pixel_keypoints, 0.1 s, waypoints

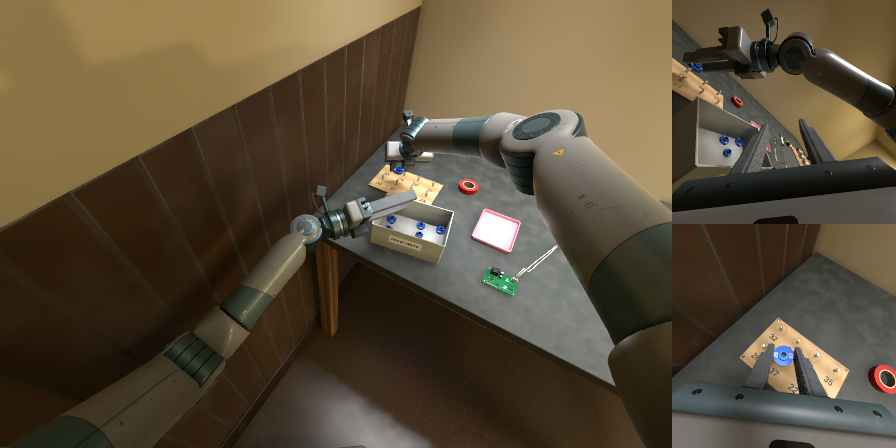R 209 -188 1006, 2 12 99, 100 3 -2, 36. L 171 -57 746, 92 -31 23, 14 -29 -95, 55. Camera 1513, 0 -68 -74

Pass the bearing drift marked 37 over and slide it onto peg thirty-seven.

R568403513554419511568419511 L524485498574455500563472499
